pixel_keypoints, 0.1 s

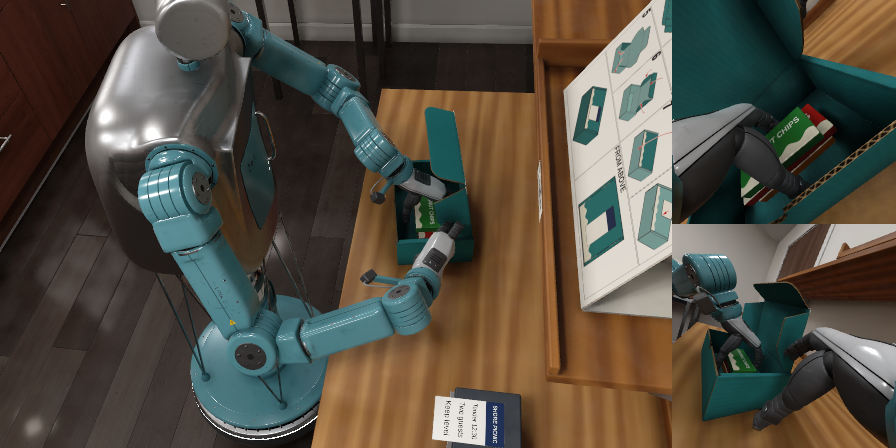R 192 50 1273, 13 1 99, 58 -81 -7, 96, tips 15 -9 124, 19 103 125, 4 104 126. L 205 -15 1440, 10 65 75, -99 4 10, 84, tips 15 2 125, 21 -94 126, 4 -101 125. Base. Camera 1977, -10 -65 -76

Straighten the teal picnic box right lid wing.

R591525518578556518612484513t500500500i503501500m500500500 L591437506570493506610491507t501496501i501499500m500504501 B500500500
